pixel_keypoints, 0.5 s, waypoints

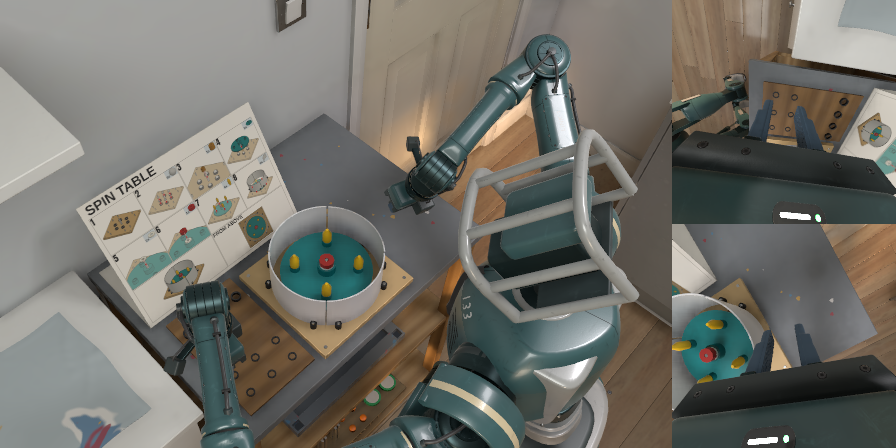R 138 -44 1450, -21 24 95, 89 -35 29, 31. L -202 246 1210, -2 61 79, -65 -62 45, 31. Base. Camera 1282, 2 -60 -80

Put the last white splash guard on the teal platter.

R619374534597433523616421523 L377658500377692500393723500 B500500500
